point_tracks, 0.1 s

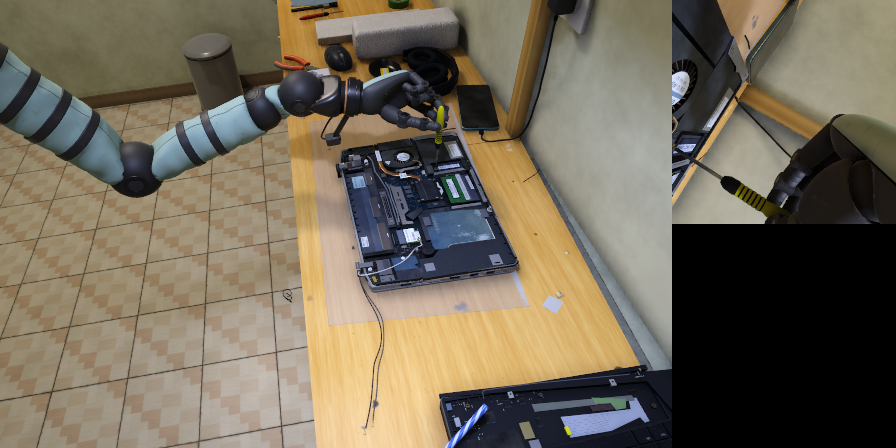R 172 -172 816, 79 52 -33, 61 -60 51, 4, tips 14 36 124, 21 55 125, 5 54 125, -12 43 56, -28 40 51. Base. Camera 610, -8 -68 -73
0: (378.7, 91.3, 0.856)
1: (433.0, 125.3, 0.810)
2: (440.1, 118.3, 0.822)
3: (0.014, 0.036, 0.124)
4: (0.021, 0.055, 0.125)
5: (0.005, 0.054, 0.125)
6: (-0.012, 0.043, 0.056)
7: (-0.028, 0.040, 0.051)
base: (0.000, 0.000, 0.000)

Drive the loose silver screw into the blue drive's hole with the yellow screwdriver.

0: (385.3, 87.2, 0.868)
1: (431.7, 125.5, 0.815)
2: (439.3, 120.5, 0.823)
3: (0.020, 0.069, 0.107)
4: (0.019, 0.036, 0.116)
5: (0.005, 0.039, 0.115)
6: (-0.012, 0.043, 0.057)
